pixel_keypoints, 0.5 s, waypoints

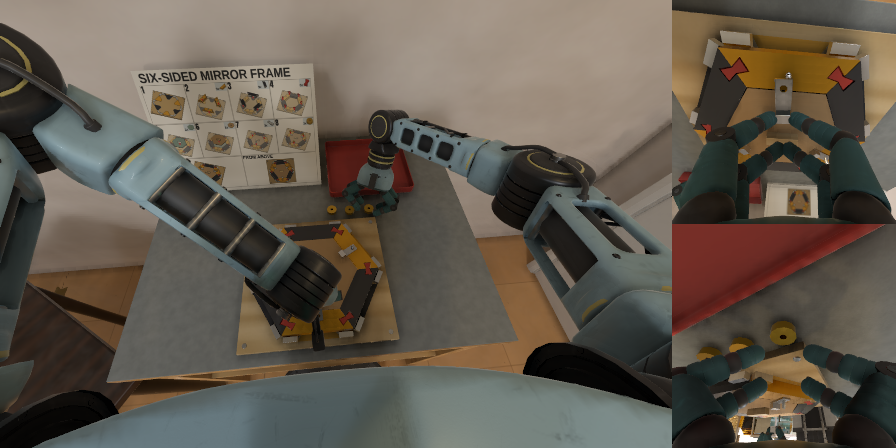R 81 -30 680, -15 81 56, 94 30 -18, 32, tips 19 -24 109, 19 24 109, -19 24 109, -19 -24 109. L -43 131 516, -3 28 96, -99 15 -7, 10, tips 19 12 130, 19 -14 130, -19 -6 128, -19 5 128. Base. Head -5 58. Camera 587, 0 -53 -85

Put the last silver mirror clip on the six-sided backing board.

R541418500519476501540487499t500500500i500499500m500499500r500501500 L475597501473601501483600499t500496500i500509497m500501500r500499500 B500500500
